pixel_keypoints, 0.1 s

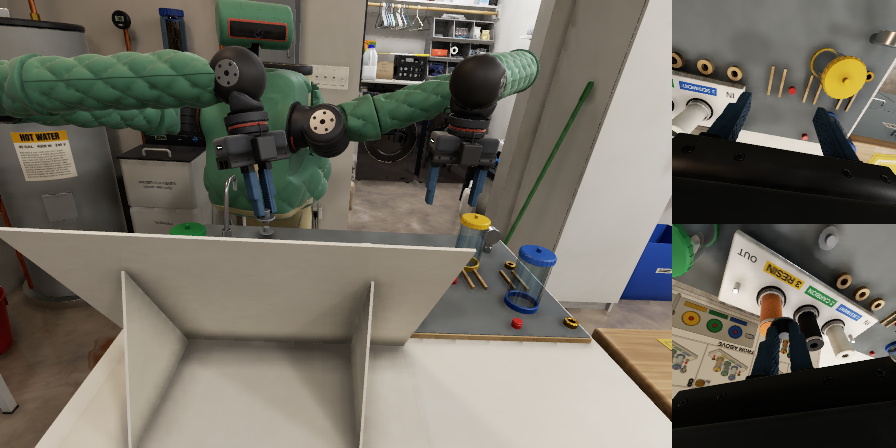R -121 -28 598, 15 96 22, 71 -26 65, 13. L 221 -49 680, -7 90 43, 100 5 5, 74. Base. Camera 1314, 6 -90 -43

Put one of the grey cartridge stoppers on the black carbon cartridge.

R442378475451490481461486467 L645372536654464533608460534 B500500500
